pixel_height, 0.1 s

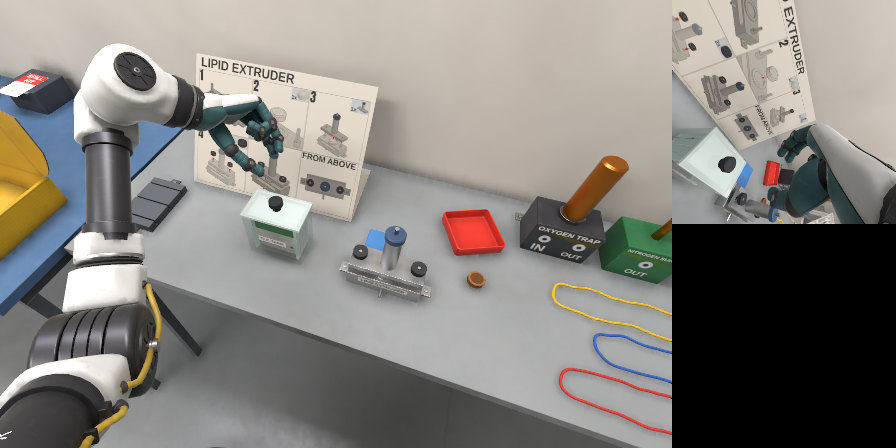R -110 385 451, 58 79 -19, 34 -2 94, 42, tips 14 18 124, 24 75 125, 6 75 125, -10 40 66, -21 39 60. Base. Camera 637, 2 78 63, 100 -2 0

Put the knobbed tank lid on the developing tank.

done
